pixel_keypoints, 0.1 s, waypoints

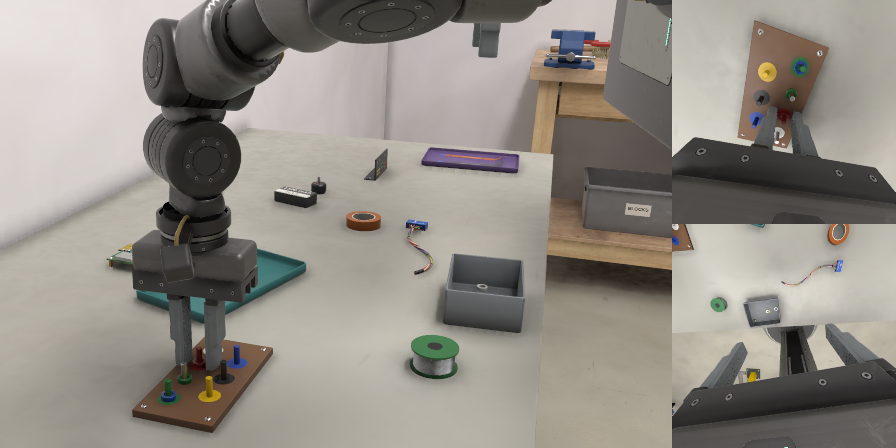R 179 -219 887, -2 94 33, 12 -32 94, 110. L -138 131 744, -3 94 33, -98 -10 20, 21. Camera 393, 2 -94 -33

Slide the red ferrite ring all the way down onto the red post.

R656105500 L359525499342687500384695500
